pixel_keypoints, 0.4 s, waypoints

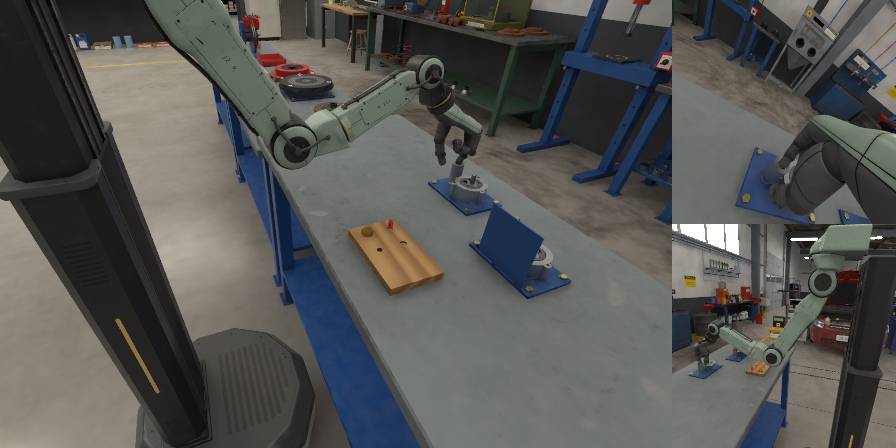R 316 -178 959, -1 80 60, 99 -8 12, 15, tips 19 32 148, 20 80 150, 8 52 89, -14 48 79. Base. Camera 518, 1 -80 -60

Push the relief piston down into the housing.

R623327479606394481621393482t500493500i499508500m500500500r500500500 B500500500
